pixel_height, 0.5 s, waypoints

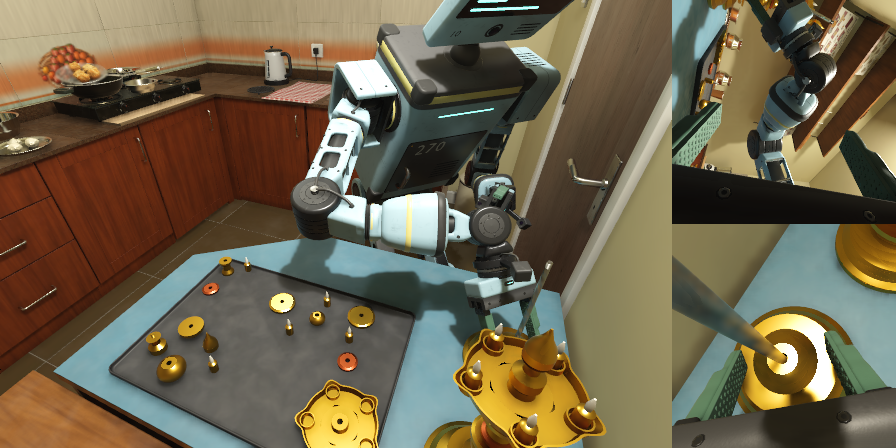R 305 509 378, 21 77 -60, -95 1 -31, 73. L 361 456 697, -56 -21 -80, 25 -96 8, 110. Base. Camera 578, -1 56 83, 100 1 0

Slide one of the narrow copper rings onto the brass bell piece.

R511334077500500500500 L486217121 B500500500
